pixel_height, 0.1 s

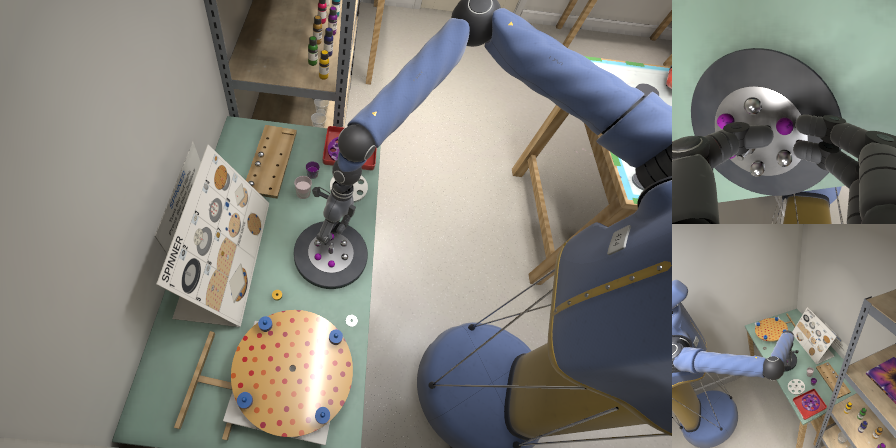R 52 1064 609, -10 98 -16, 52 19 84, 22, tips 0 -23 158, 15 21 160, -15 21 160. Base. Camera 1114, 5 85 52, 100 -6 0

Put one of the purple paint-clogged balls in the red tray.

R330236033500500500501t500500500i500500500m500500500 B500500500
